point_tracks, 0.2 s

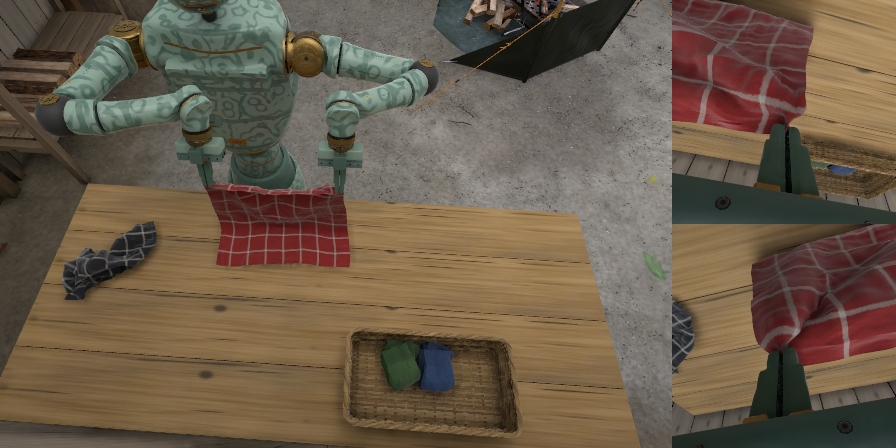R -345 -116 1026, -4 77 64, 100 6 -1, 2. L 9 -98 1018, -3 80 61, 100 6 -3, 2. Base. Camera 1900, 1 -48 -88
0: (198.2, 139.1, 0.950)
1: (202.7, 179.5, 1.026)
2: (210.8, 180.0, 1.026)
10: (339.9, 145.0, 0.945)
11: (342.4, 186.6, 1.017)
12: (334.3, 186.1, 1.018)
base: (0.000, 0.000, 0.000)

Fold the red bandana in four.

0: (200.9, 140.8, 0.968)
1: (206.5, 178.5, 1.051)
2: (213.7, 178.9, 1.050)
10: (340.3, 146.1, 0.962)
11: (342.4, 185.1, 1.042)
12: (335.1, 184.8, 1.042)
